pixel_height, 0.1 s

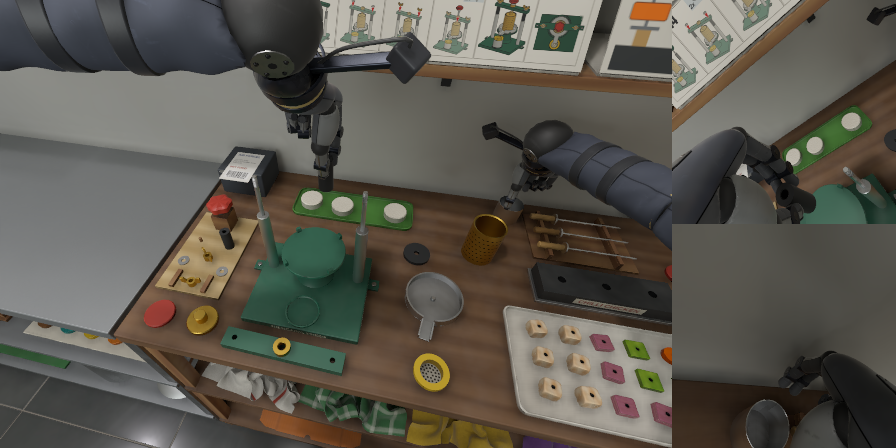R 420 499 564, 0 100 0, 67 0 74, 72, tips 15 4 125, 24 90 125, 6 90 125, -10 41 66, -22 39 60. L -15 263 365, 0 100 0, -15 0 -99, 13, tips 15 -30 124, 24 -59 126, 7 -58 125, -10 -43 56, -22 -42 51. Base. Camera 573, 0 73 69, 100 0 0

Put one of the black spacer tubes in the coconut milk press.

R515194074500500500499t500500500i500500500m501500500r500500500l501500500 L355157311501504500487t501484495i498509497m499508497r500501500l501501501 B500500500
